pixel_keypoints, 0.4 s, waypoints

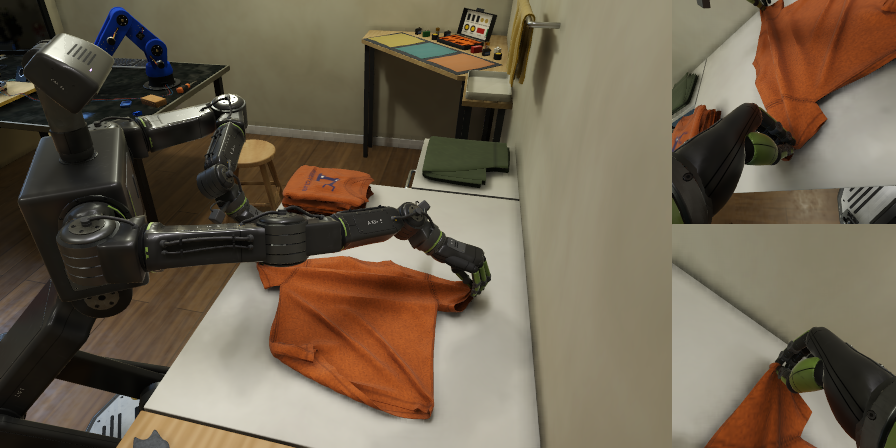R 307 137 1104, 30 84 46, 91 -11 -39, 0, tips 16 47 121, 22 59 126, 5 52 124, -12 50 122, -28 52 110. L -183 82 1197, -10 83 55, -99 -7 -8, 0, tips 15 -42 125, 24 -51 126, 4 -50 126, -13 -47 122, -28 -49 110. Base. Camera 776, -2 -83 -56

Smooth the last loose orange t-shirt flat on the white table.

R625527516630592515639591515t502515493i498484493m500496498r500500500l500500500 L428491516422550515430551515t503472487i495516493m501509496r500499500l500500500 B500500500
